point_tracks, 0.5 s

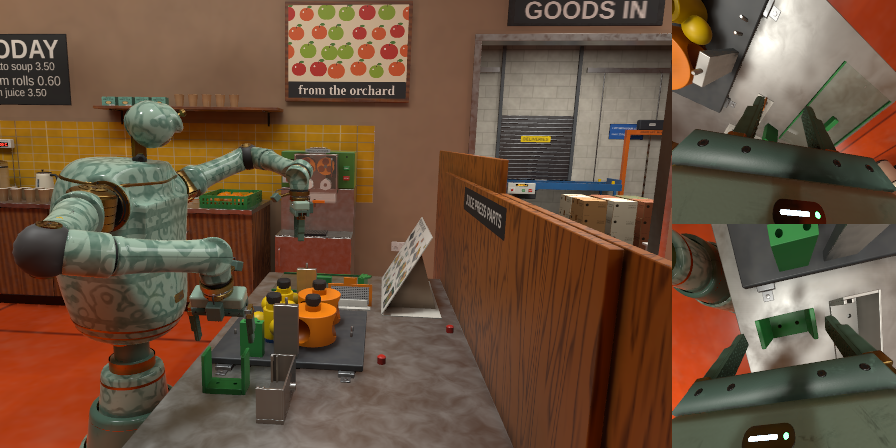R -247 247 1073, 0 87 49, 100 3 -5, 108. L -124 39 1624, -2 98 17, -26 -17 95, 53. Base. Camera 1418, 2 -99 -17
0: (217.1, 290.7, 1.014)
1: (195.2, 333.2, 1.076)
2: (252.2, 335.5, 1.069)
10: (298.3, 199.2, 1.603)
11: (296.1, 232.7, 1.659)
12: (300.2, 236.9, 1.589)
base: (0.000, 0.000, 0.000)

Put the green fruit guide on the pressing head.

0: (218.0, 312.8, 1.023)
1: (196.1, 353.6, 1.085)
2: (252.6, 356.1, 1.078)
10: (298.3, 199.2, 1.603)
11: (296.1, 232.7, 1.659)
12: (300.2, 237.0, 1.590)
